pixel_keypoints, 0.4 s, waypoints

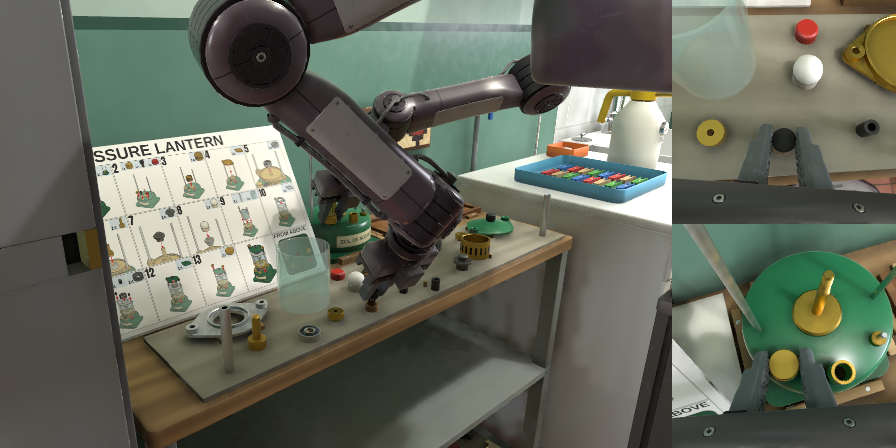R -11 -19 1084, -27 59 76, 89 -16 44, 26. L 60 106 870, -32 60 73, 84 -18 51, 20. Base. Camera 433, 0 -94 -33

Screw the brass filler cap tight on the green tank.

R494428493478485508509485493 L566534501544593499527601502 B500500500
